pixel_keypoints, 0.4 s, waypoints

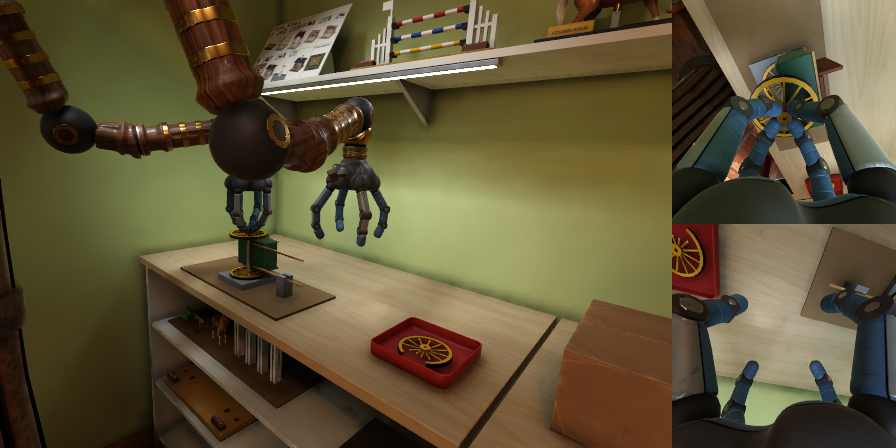R 35 19 902, -5 98 19, -30 -20 93, 131, tips 0 -75 179, 76 1 179, 0 76 179, -75 0 179. L -258 7 1058, -5 98 19, 25 -17 95, 16, tips 0 19 178, 18 1 177, 0 -17 177, -18 1 177. Base. Camera 1185, 5 -98 -19

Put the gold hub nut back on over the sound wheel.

R516439500525522496503501504t500500500i500500500m500501500r500500500 L412442501417501503407505497t500503500i503499500m499497500r497500500 B500500500
